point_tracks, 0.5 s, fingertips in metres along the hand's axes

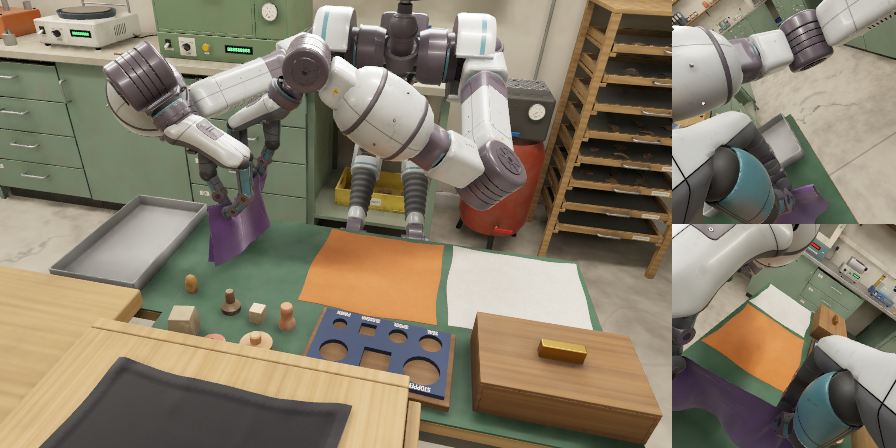R -193 -34 854, -4 84 53, 97 16 -18, 0, tips 22 54 151, 26 71 154, 6 62 150. L -161 -116 982, -2 86 52, 97 13 -19, 0, tips 22 -54 152, 25 -72 154, 5 -64 152. Camera 576, 3 -85 -53
0: (221.3, 141.2, 0.790)
1: (222.2, 203.0, 0.856)
2: (232.6, 204.6, 0.852)
3 thumb: (0.022, 0.054, 0.151)
4 index: (0.026, 0.071, 0.154)
5 middle: (0.006, 0.062, 0.150)
10: (252.7, 109.9, 0.920)
11: (261.5, 167.4, 0.980)
12: (252.4, 166.3, 0.984)
13 thumb: (0.022, -0.054, 0.152)
14 index: (0.025, -0.072, 0.154)
15 middle: (0.005, -0.064, 0.152)

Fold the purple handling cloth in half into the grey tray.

0: (220.4, 135.3, 0.783)
1: (221.4, 198.0, 0.849)
2: (231.9, 199.6, 0.846)
3 thumb: (0.026, 0.083, 0.137)
4 index: (0.029, 0.047, 0.144)
5 middle: (0.006, 0.059, 0.149)
10: (252.6, 104.7, 0.916)
11: (261.5, 162.7, 0.976)
12: (252.3, 161.6, 0.980)
13 thumb: (0.027, -0.086, 0.136)
14 index: (0.029, -0.047, 0.144)
15 middle: (0.006, -0.059, 0.149)
